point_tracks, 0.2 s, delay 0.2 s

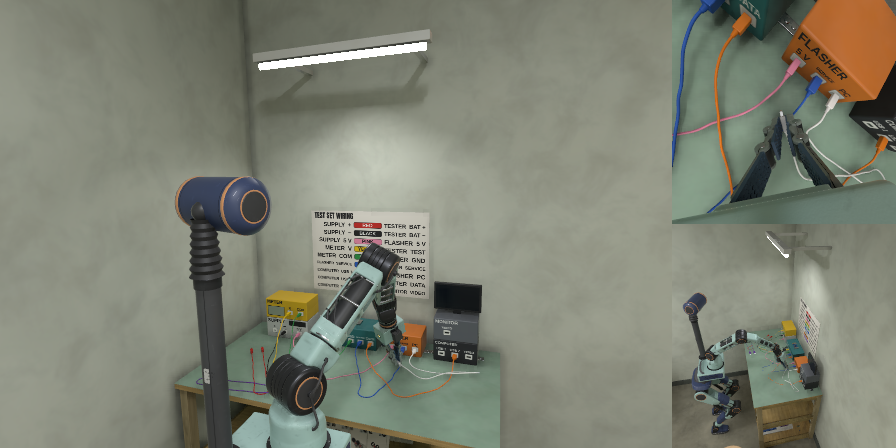R 224 499 1548, 23 85 48, 81 -44 39, 9. Base. Camera 1510, -3 -99 -15
0: (390.0, 334.1, 1.491)
1: (392.3, 359.6, 1.543)
2: (398.2, 355.1, 1.554)
base: (0.000, 0.000, 0.000)

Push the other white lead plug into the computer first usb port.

0: (390.3, 332.8, 1.488)
1: (393.6, 357.6, 1.542)
2: (397.7, 354.6, 1.550)
